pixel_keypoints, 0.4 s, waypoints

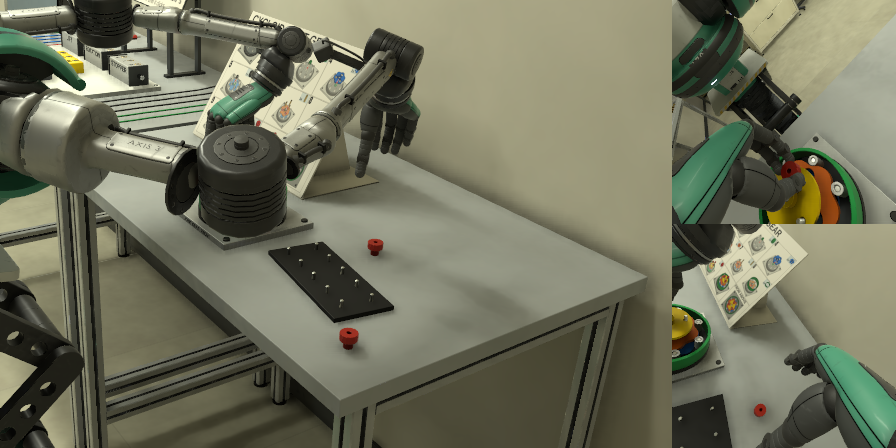R 53 -104 1303, -20 86 47, 27 -41 87, 96, tips 15 -12 123, 21 106 124, 4 106 125, -13 107 122, -28 104 102. L -182 -114 1448, -7 91 41, 91 -11 39, 13, tips 26 -34 124, 24 -65 125, 4 -59 124, -10 -43 56, -22 -42 51. Base. Camera 1469, 7 -91 -41

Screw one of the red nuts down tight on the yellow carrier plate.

R551303526533432521546396521t500500500r500500500 L394296500398396499387398503t483470486i497518493m502510495r500500500l501501501 B500500500
